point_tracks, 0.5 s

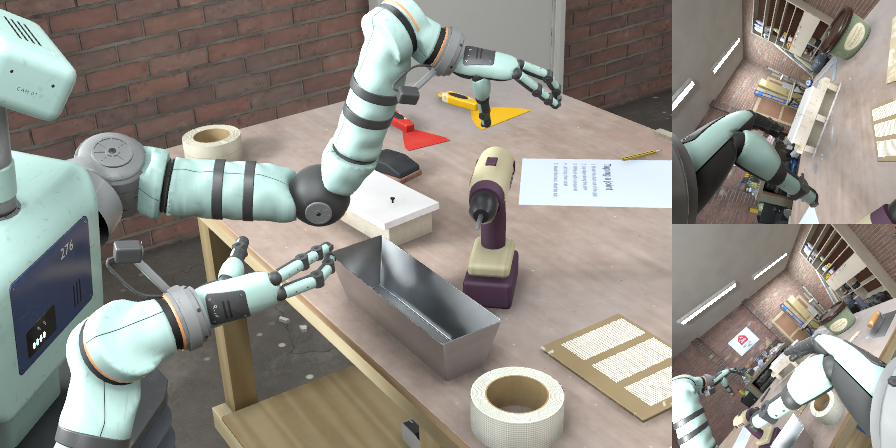R -55 26 1033, 39 -51 76, 91 10 -40, 81, tips 13 -10 103, 18 89 104, 3 90 105. L 246 -152 1324, 51 64 57, -84 23 48, 81, tips 13 10 103, 18 -89 104, 3 -89 105. Camera 823, -7 -89 -46
0: (227.4, 314.8, 0.942)
1: (240.2, 242.9, 1.054)
2: (325.5, 253.0, 1.013)
3: (0.013, -0.010, 0.103)
4: (0.018, 0.089, 0.104)
5: (0.003, 0.090, 0.105)
10: (480.8, 42.5, 1.255)
11: (484.0, 120.2, 1.348)
12: (554.1, 98.6, 1.300)
13: (0.013, 0.010, 0.103)
14: (0.018, -0.089, 0.104)
15: (0.003, -0.089, 0.105)

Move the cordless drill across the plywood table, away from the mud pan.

0: (227.5, 314.8, 0.942)
1: (240.2, 242.9, 1.054)
2: (325.6, 253.0, 1.013)
10: (506.6, 72.6, 1.250)
11: (482.0, 128.9, 1.365)
12: (555.4, 131.9, 1.328)
